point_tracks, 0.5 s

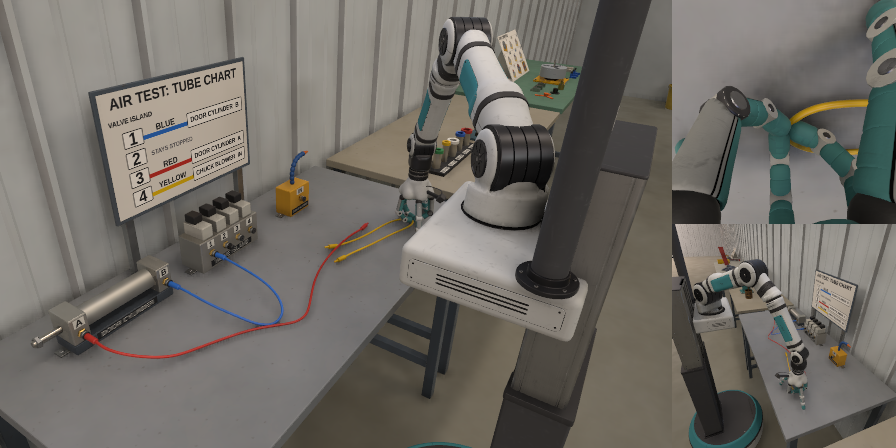R 242 -9 1600, -3 88 48, -96 -16 23, 0, tips 0 -5 131, 92 -29 144, 7 9 133, -7 2 130, -95 -31 143. Base. Camera 771, 3 -87 -49
0: (416.0, 185.2, 1.543)
1: (415.2, 220.6, 1.597)
2: (408.8, 219.7, 1.602)
3: (0.000, -0.005, 0.131)
4: (0.092, -0.029, 0.144)
5: (0.007, 0.009, 0.133)
6: (-0.007, 0.002, 0.130)
7: (-0.095, -0.031, 0.143)
base: (0.000, 0.000, 0.000)

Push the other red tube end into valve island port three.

0: (416.7, 185.4, 1.546)
1: (416.0, 220.6, 1.602)
2: (409.4, 219.5, 1.607)
3: (0.000, 0.010, 0.116)
4: (0.090, -0.029, 0.145)
5: (-0.005, -0.006, 0.117)
6: (0.003, -0.007, 0.118)
7: (-0.098, -0.032, 0.141)
